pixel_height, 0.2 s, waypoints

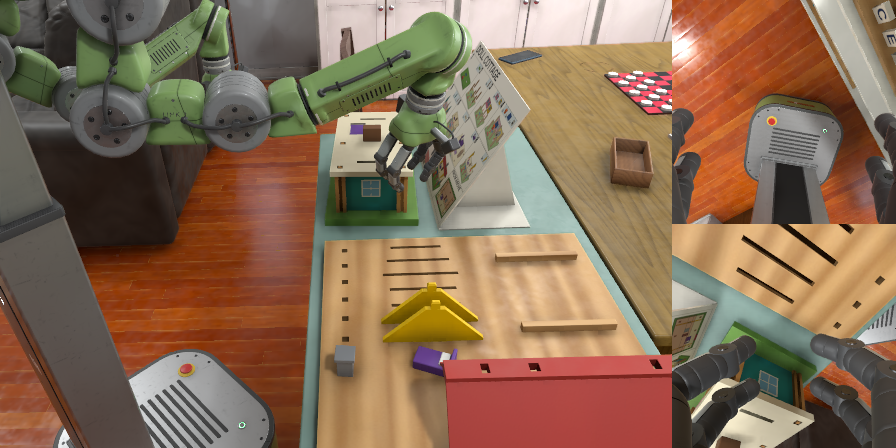R 104 490 854, -13 97 22, -84 1 -55, 39, tips 18 -27 146, 18 27 147, -18 28 147, -18 -27 146. L -280 552 1194, 0 100 0, 82 0 -58, 126, tips 18 74 147, 18 -74 147, -18 -74 147, -18 74 147. Base. Camera 679, -2 57 82, 100 4 0

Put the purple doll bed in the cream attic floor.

R427211189499549501501t500500500i500500500m500500500 L227131128500501501500 B500500500
